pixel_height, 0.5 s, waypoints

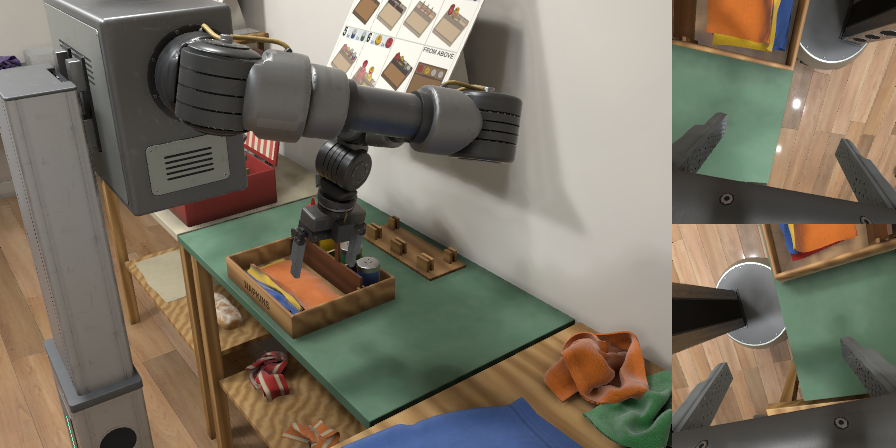R -41 621 1102, -20 98 8, 84 13 53, 108. L -301 631 1510, -6 99 -15, -84 -13 -53, 108. Base. Camera 842, -1 44 90, 100 3 0

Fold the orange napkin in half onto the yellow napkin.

R324264222499500500500 L216185212500500501500 B500500500
